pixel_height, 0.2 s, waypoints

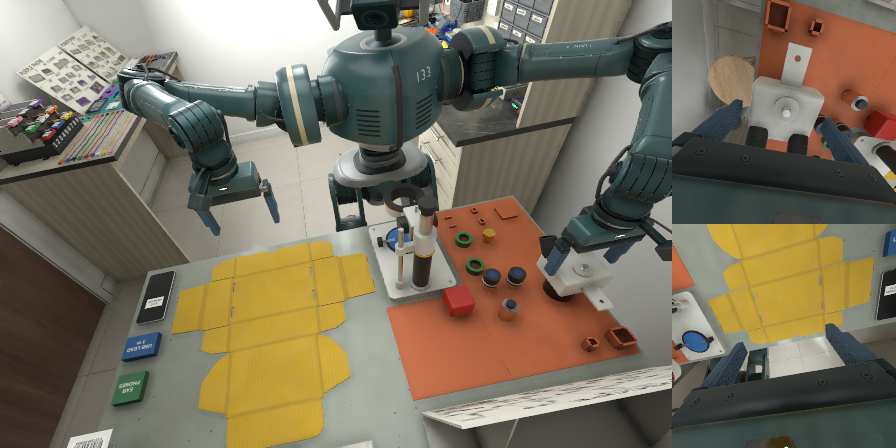R -239 421 423, 0 100 0, -99 0 -15, 110. L 402 556 359, 0 100 0, -99 0 -15, 110. Base. Camera 667, -10 73 68, 99 14 0

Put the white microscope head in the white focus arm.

L575268088500500500500
